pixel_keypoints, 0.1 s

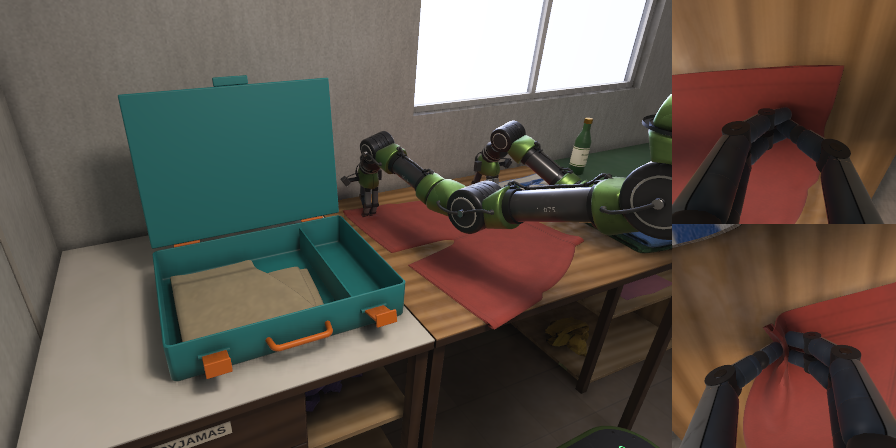R 478 -82 1454, 2 90 44, 36 40 -84, 2, tips 0 -10 142, 12 9 144, -12 9 144. L 96 -38 1374, 2 89 45, -30 -42 86, 0, tips 0 0 143, 12 -1 146, -12 -1 146. Base. Camera 620, -1 -89 -46

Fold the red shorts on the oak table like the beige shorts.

R649409500644460498646463503t500517492i500487495m500487494 L531423499t500484490i500515492m500514492
